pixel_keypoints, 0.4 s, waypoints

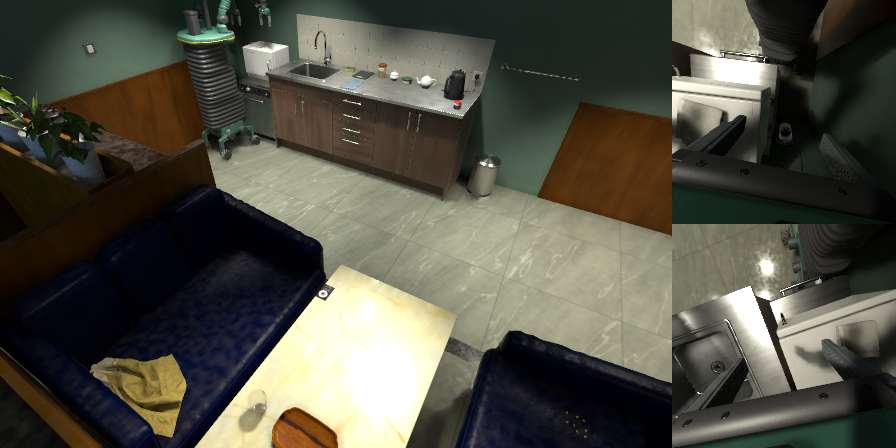R -721 -2047 3633, -1 76 65, -80 -40 45, 110. L -1089 -2183 3865, -1 76 65, -80 -40 45, 110. Base. Camera 2131, 0 -76 -65

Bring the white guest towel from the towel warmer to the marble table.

R428182500434203500425200500 L410192508409210506415211509
